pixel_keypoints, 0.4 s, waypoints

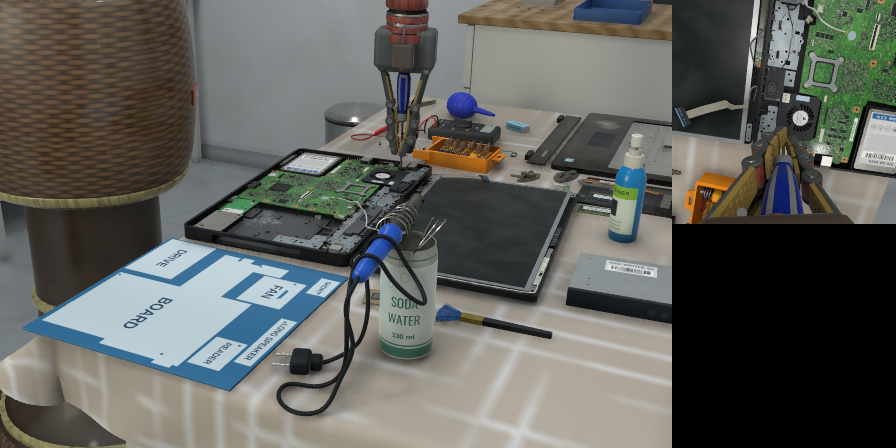R 104 -129 1320, -1 92 39, -98 -9 17, 11. Base. Camera 457, 1 -92 -39

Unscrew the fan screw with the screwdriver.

R567267501570379499558376502 B500500500
